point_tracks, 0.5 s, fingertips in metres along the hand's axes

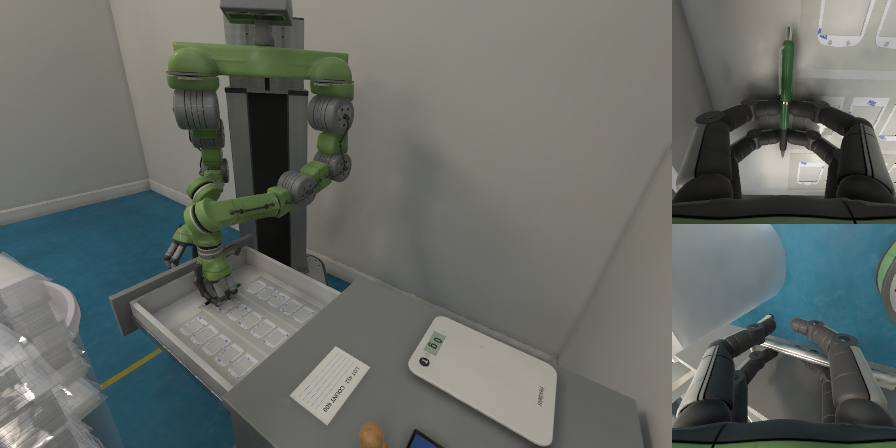R -455 149 911, -23 97 -5, 54 17 82, 15, tips 18 -16 146, 18 15 147, -18 16 147, -18 -15 147. L -328 209 856, -5 89 44, 81 29 -51, 6, tips 18 12 130, 18 -10 130, -18 -10 130, -18 10 130. Camera 581, 5 -90 -44
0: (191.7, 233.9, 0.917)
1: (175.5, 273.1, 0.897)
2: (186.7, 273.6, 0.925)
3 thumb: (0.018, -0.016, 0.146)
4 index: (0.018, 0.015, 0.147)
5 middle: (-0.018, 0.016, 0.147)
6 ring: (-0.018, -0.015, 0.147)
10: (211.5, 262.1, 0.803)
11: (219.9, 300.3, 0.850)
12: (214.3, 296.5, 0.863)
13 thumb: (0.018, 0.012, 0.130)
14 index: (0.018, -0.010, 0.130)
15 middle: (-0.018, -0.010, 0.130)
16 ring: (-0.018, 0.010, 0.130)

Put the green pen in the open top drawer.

0: (191.7, 234.0, 0.918)
1: (175.5, 273.3, 0.897)
2: (186.7, 273.7, 0.926)
5 middle: (-0.018, 0.017, 0.147)
6 ring: (-0.018, -0.015, 0.146)
10: (211.1, 261.9, 0.802)
11: (219.7, 300.3, 0.848)
12: (213.7, 296.2, 0.862)
13 thumb: (0.018, 0.013, 0.130)
14 index: (0.018, -0.011, 0.130)
15 middle: (-0.018, -0.011, 0.130)
16 ring: (-0.018, 0.011, 0.130)
